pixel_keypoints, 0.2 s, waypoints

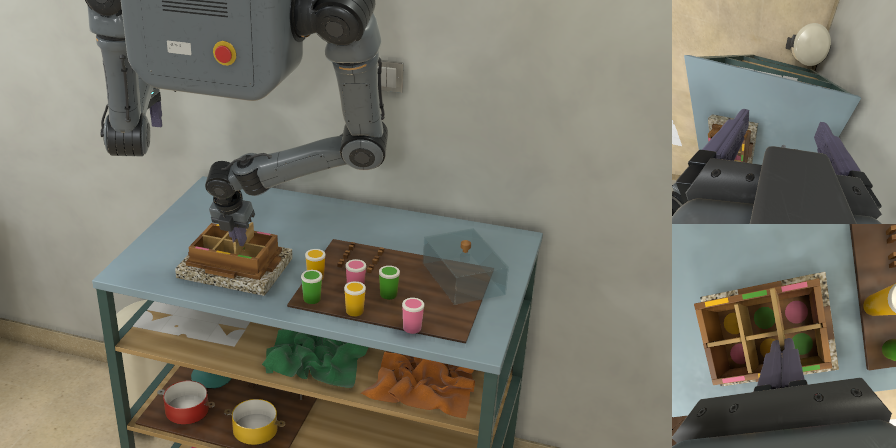R -240 36 2304, 11 67 74, 94 16 -29, 5. L -501 -250 2470, 1 87 50, 29 -48 83, 94. Base. Camera 1288, 0 -87 -50

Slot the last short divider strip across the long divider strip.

R394474501400522501407523502 L307296500 B500500500
